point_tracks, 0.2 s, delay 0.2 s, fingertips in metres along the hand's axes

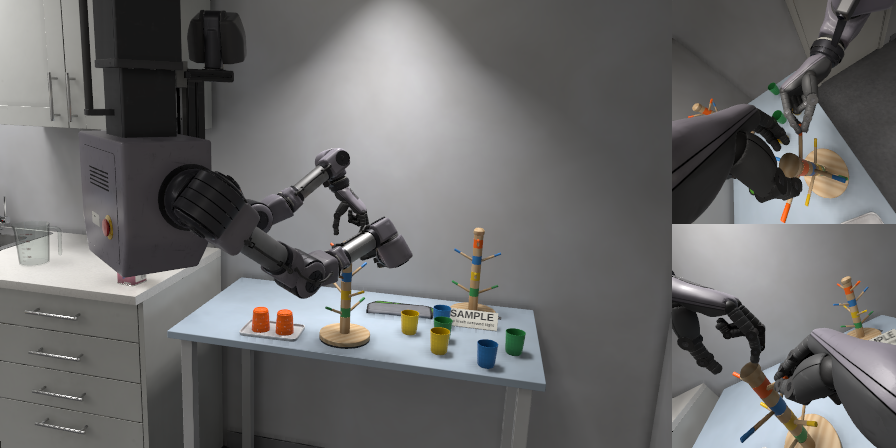R 79 91 1772, -70 27 66, 63 -21 75, 0, tips 16 45 123, 21 56 126, 5 47 123, -12 43 56, -28 40 51. L 34 30 1808, -24 94 24, -96 -26 7, 48, tips 15 -15 125, 23 -78 125, 5 -78 125, -11 -40 66, -27 -38 59. Base. Camera 1568, 3 -98 -22
0: (392.8, 243.8, 1.693)
1: (359.7, 254.7, 1.764)
2: (363.7, 253.1, 1.779)
3 thumb: (0.016, 0.045, 0.123)
4 index: (0.021, 0.056, 0.126)
5 middle: (0.005, 0.047, 0.123)
6 ring: (-0.012, 0.043, 0.056)
7 little: (-0.028, 0.040, 0.051)
10: (355.9, 194.9, 1.779)
11: (335.3, 229.8, 1.810)
12: (357.1, 235.7, 1.805)
13 thumb: (0.015, -0.015, 0.125)
14 index: (0.023, -0.078, 0.125)
15 middle: (0.005, -0.078, 0.125)
16 ring: (-0.011, -0.040, 0.066)
17 little: (-0.027, -0.038, 0.059)
base: (0.000, 0.000, 0.000)

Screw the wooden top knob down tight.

0: (392.8, 243.5, 1.693)
1: (359.8, 254.5, 1.764)
2: (363.8, 252.9, 1.779)
3 thumb: (0.016, 0.057, 0.118)
4 index: (0.020, 0.046, 0.122)
5 middle: (0.005, 0.044, 0.121)
7 little: (-0.028, 0.041, 0.051)
10: (355.6, 193.2, 1.790)
11: (336.0, 230.0, 1.796)
12: (356.8, 233.5, 1.820)
13 thumb: (0.015, -0.015, 0.124)
